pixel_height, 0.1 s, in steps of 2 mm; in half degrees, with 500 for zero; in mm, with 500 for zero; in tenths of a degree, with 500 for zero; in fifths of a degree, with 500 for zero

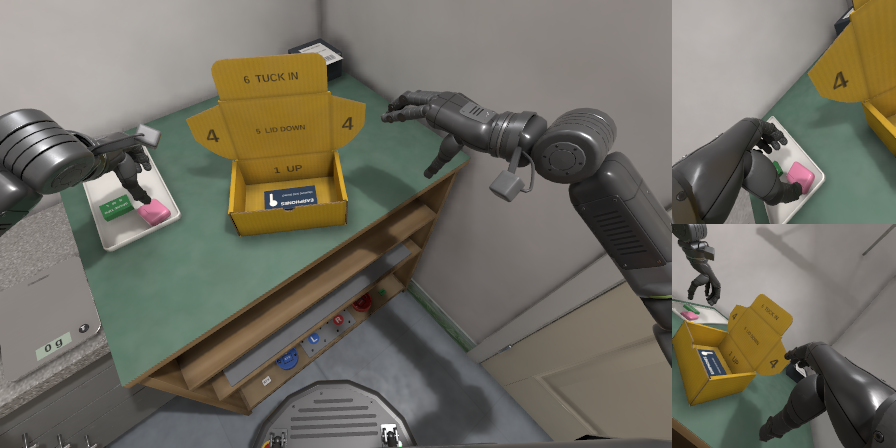R 121 348 407, -43 82 38, -61 -57 55, 96, tips 15 -12 123, 21 106 124, 4 106 125, -12 107 122, -28 104 102. L -353 413 388, -3 99 12, 33 12 -94, 60, tips 15 -9 125, 21 -84 126, 4 -84 126, -13 -85 122, -27 -84 111. Base. Head -2 52. Camera 1365, -1 82 58, 100 1 0

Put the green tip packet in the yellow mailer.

R409143508t500500500i500500500m500500500r500501499l500499501 L119181470494484498501t500500500i500499500m500500500r500500500l499497499 B500500500
